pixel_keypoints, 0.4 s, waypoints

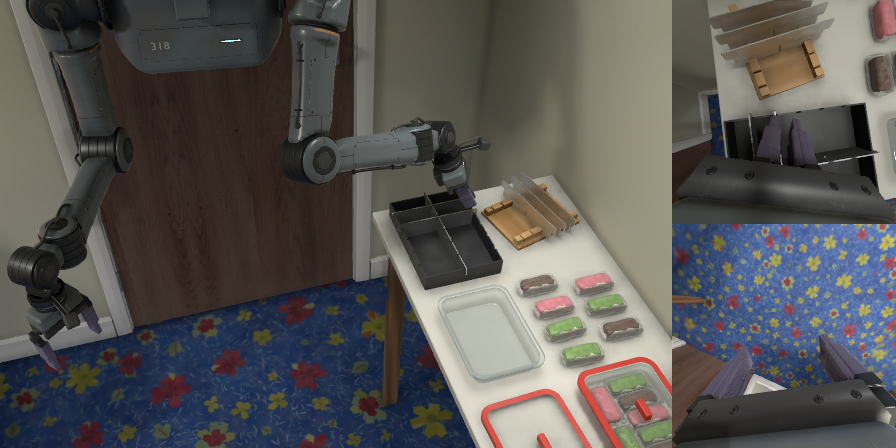R -510 233 1592, 13 75 65, -59 59 -55, 94. L 316 -60 1948, 45 64 62, -2 70 -71, 16. Base. Camera 1429, -1 -71 -70

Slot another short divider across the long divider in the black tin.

L642395510656463502660448500 B500500500
